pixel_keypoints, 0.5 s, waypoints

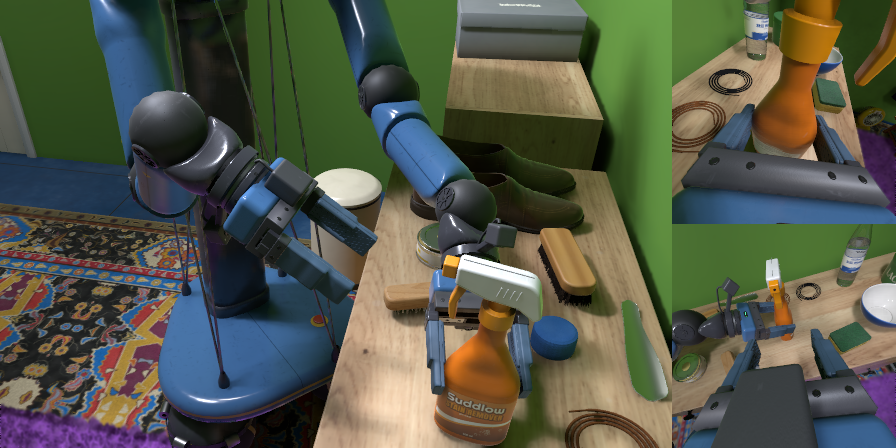R 14 39 607, 80 59 6, -32 51 -80, 74. L 153 168 638, -5 84 -55, -100 -4 3, 79. Camera 564, 0 -84 -54

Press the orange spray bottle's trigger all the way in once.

R412444497524506510489599483 L634585501600732502684739503
